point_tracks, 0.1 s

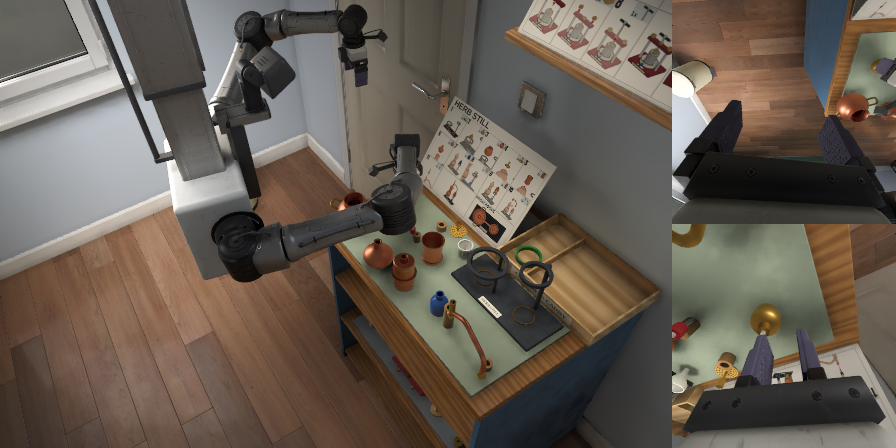R 218 -107 1693, 8 68 73, -27 -69 67, 32. L 62 -473 1703, 8 68 73, 30 68 -67, 94. Base. Camera 2115, -8 -68 -73
0: (405.4, 159.4, 1.606)
1: (407.7, 194.2, 1.676)
2: (401.7, 183.6, 1.711)
10: (352.6, 37.1, 1.615)
11: (360.7, 81.8, 1.665)
12: (349.1, 63.8, 1.741)
base: (0.000, 0.000, 0.000)

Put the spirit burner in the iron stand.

0: (405.5, 162.4, 1.591)
1: (407.8, 197.5, 1.661)
2: (401.8, 186.7, 1.695)
10: (352.7, 37.2, 1.615)
11: (360.8, 81.9, 1.664)
12: (349.1, 64.0, 1.741)
